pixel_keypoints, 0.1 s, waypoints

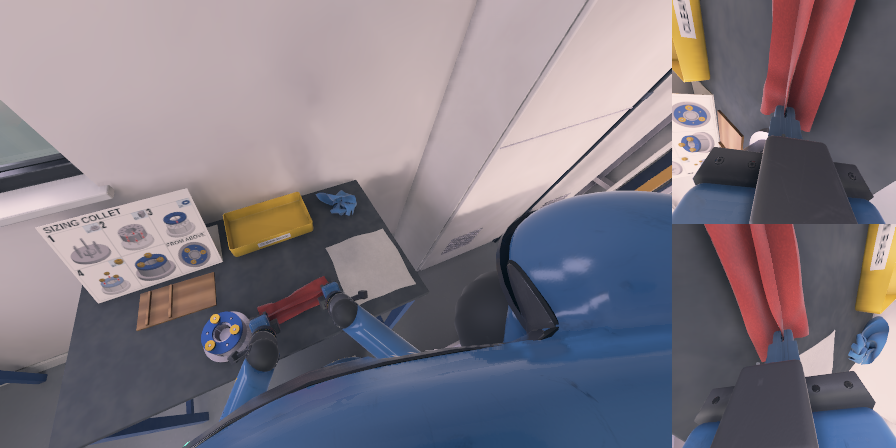R -34 231 854, -26 -2 96, -33 -94 -11, 2. L -236 311 794, -27 -2 96, 33 94 11, 2. Base. Camera 848, 0 -58 -81

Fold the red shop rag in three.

R498612500493607503487585498 L427665500431651502424628497 B500500500
